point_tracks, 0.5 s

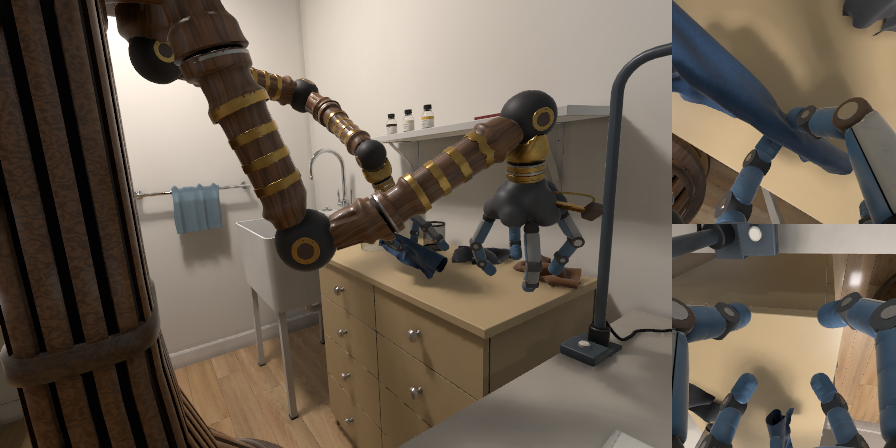R 361 82 656, 18 90 39, -95 6 32, 89, tips 0 -54 179, 54 0 179, 0 54 179, -54 0 179. L 213 57 985, 43 85 32, 76 -52 38, 13, tips 0 17 177, 140 0 161, 0 -15 176, -140 0 161. Base. Camera 494, -7 -98 -18
0: (523.1, 208.5, 0.609)
1: (553.5, 264.9, 0.638)
2: (490.2, 265.8, 0.673)
3: (0.000, -0.054, 0.179)
4: (0.054, 0.000, 0.179)
5: (0.000, 0.054, 0.179)
6: (-0.054, 0.000, 0.179)
10: (392.7, 207.2, 0.947)
11: (411.7, 239.7, 0.991)
12: (404.1, 245.8, 0.979)
13: (0.000, 0.017, 0.177)
14: (0.140, 0.000, 0.161)
15: (0.000, -0.015, 0.176)
16: (-0.140, 0.000, 0.161)
base: (0.000, 0.000, 0.000)

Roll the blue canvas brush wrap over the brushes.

0: (523.0, 208.4, 0.609)
1: (553.4, 264.8, 0.638)
2: (490.1, 265.7, 0.673)
4: (0.055, 0.000, 0.179)
5: (0.000, 0.055, 0.179)
6: (-0.055, 0.000, 0.179)
10: (382.0, 206.6, 0.986)
11: (400.3, 238.0, 1.030)
12: (395.9, 241.8, 1.023)
13: (0.000, 0.014, 0.175)
15: (0.000, -0.010, 0.174)
16: (-0.139, 0.000, 0.161)
